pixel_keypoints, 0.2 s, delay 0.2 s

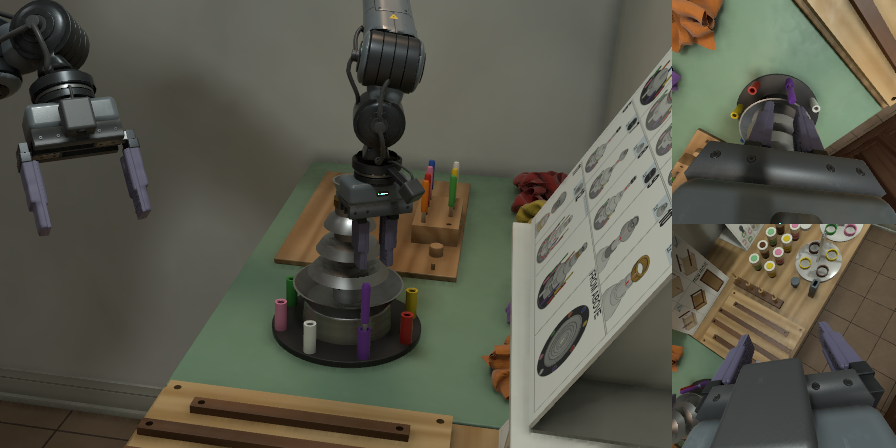R -257 -11 940, 29 93 -22, -88 17 -45, 94. L 54 48 1286, -2 92 39, -94 11 -31, 29. Camera 1561, 2 -92 -39

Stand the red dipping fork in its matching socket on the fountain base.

R233330500 L574361551555476550585472550
